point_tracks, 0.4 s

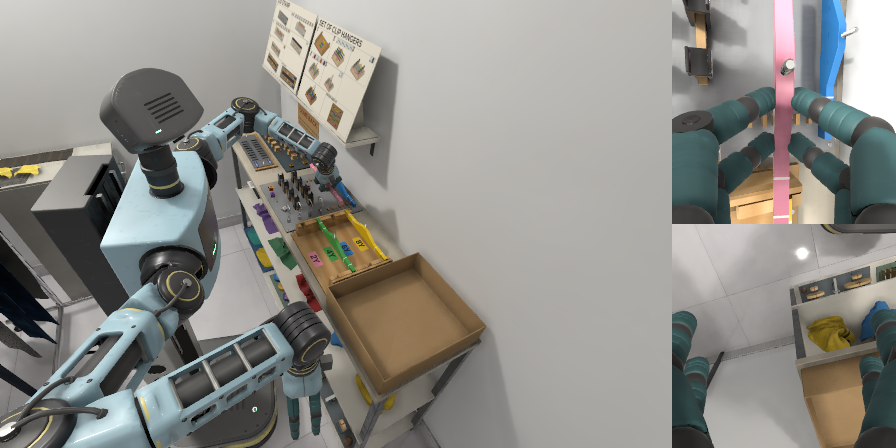R -67 320 623, -7 74 67, -20 -67 71, 112, tips 19 -66 131, 19 66 131, -19 66 131, -19 -66 131. L -29 -158 1289, 4 30 95, 85 -51 12, 5, tips 19 10 130, 19 -11 130, -19 -12 130, -19 9 130. Base. Camera 874, 7 -74 -67
0: (300.1, 362.5, 0.542)
1: (304.7, 429.5, 0.576)
2: (295.9, 357.5, 0.670)
3: (0.019, -0.066, 0.131)
4: (0.019, 0.066, 0.131)
5: (-0.019, 0.066, 0.131)
6: (-0.019, -0.066, 0.131)
10: (325.6, 168.9, 1.175)
11: (330.4, 181.3, 1.290)
12: (325.0, 184.5, 1.287)
13: (0.019, 0.010, 0.130)
14: (0.019, -0.011, 0.130)
15: (-0.019, -0.012, 0.130)
16: (-0.019, 0.009, 0.130)
base: (0.000, 0.000, 0.000)

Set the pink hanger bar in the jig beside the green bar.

0: (300.2, 362.7, 0.542)
1: (304.9, 429.7, 0.576)
2: (296.0, 357.7, 0.669)
10: (327.4, 183.1, 1.084)
11: (330.1, 196.4, 1.199)
12: (325.3, 198.8, 1.195)
13: (0.019, -0.013, 0.116)
14: (0.019, 0.022, 0.108)
15: (-0.019, 0.022, 0.107)
16: (-0.019, -0.023, 0.107)
